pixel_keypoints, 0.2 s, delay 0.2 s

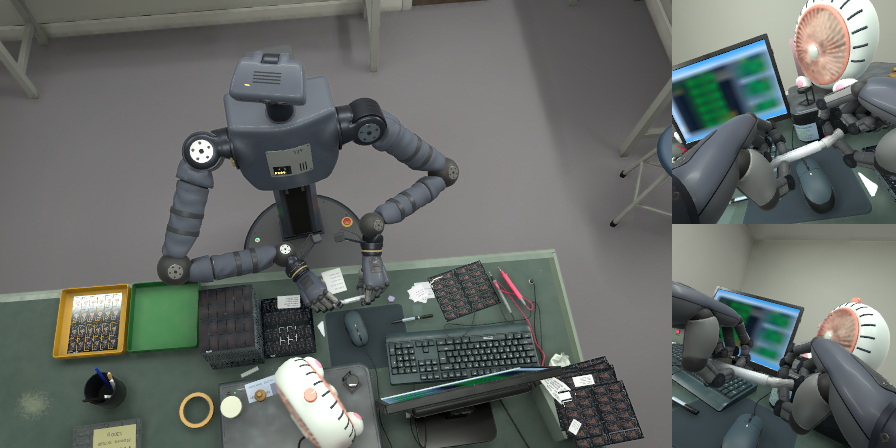R 8 240 1695, 66 67 35, 20 29 -94, 1, tips 16 34 107, 23 55 107, 7 45 63, -10 43 56, -22 41 51. L 75 221 1713, -23 79 57, -31 -61 73, 1, tips 17 -34 106, 21 -56 108, 7 -45 63, -10 -43 56, -22 -42 51. Base. Camera 2531, -3 -44 -90

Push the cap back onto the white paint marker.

R476582501503620498504623503t503510495i498491494m500500500r500500500l501500501 L536566500524609498525614502t501491495i500510494m500500500r500501500l501500501
